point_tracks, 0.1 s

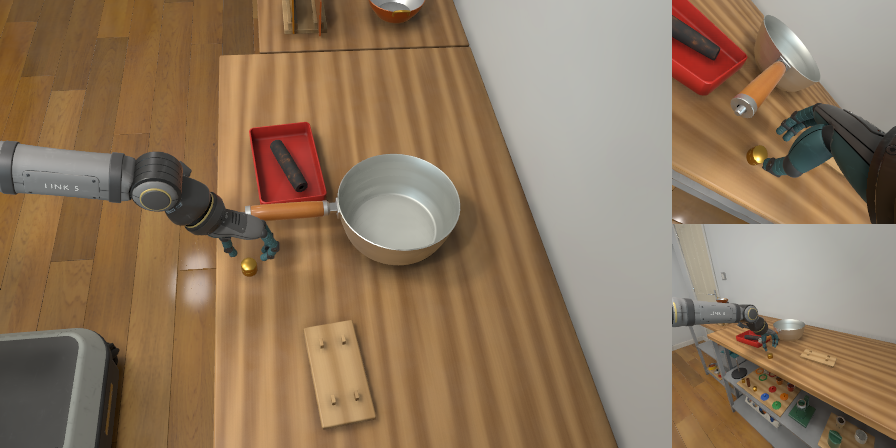R -141 45 959, -4 59 81, 100 1 4, 37, tips 13 15 105, 20 65 106, 6 64 105. Base. Camera 868, 4 -59 -81
0: (241.2, 205.4, 0.862)
1: (230.0, 250.6, 0.958)
2: (265.6, 251.0, 0.960)
3: (0.013, 0.015, 0.105)
4: (0.020, 0.065, 0.106)
5: (0.006, 0.064, 0.105)
base: (0.000, 0.000, 0.000)

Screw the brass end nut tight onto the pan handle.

0: (240.5, 212.3, 0.878)
1: (229.6, 256.1, 0.974)
2: (264.6, 256.5, 0.976)
